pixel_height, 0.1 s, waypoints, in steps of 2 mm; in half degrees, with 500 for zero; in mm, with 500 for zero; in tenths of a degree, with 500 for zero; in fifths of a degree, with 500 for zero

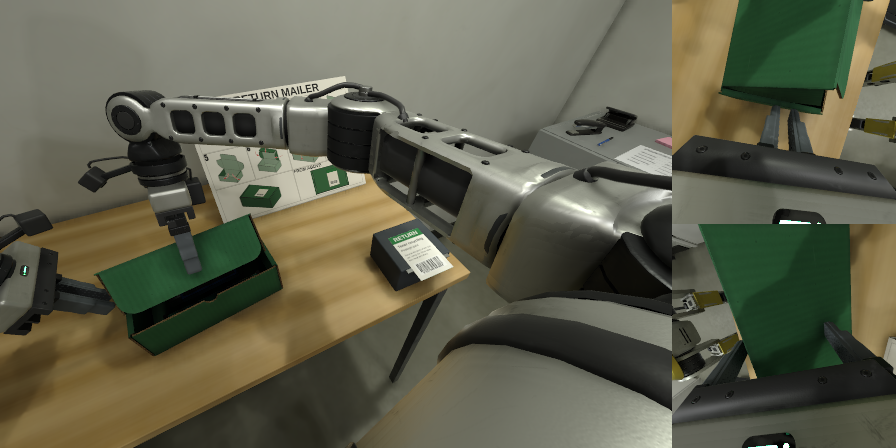R -251 353 296, 2 96 -28, -53 24 81, 107. L -367 387 214, 39 88 26, 55 0 -84, 13. Base. Head -36 45. Camera 1351, 0 71 71, 100 0 0

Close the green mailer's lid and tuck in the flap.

R187247498500500500499 L105301480500500499540 B500500500 E503500
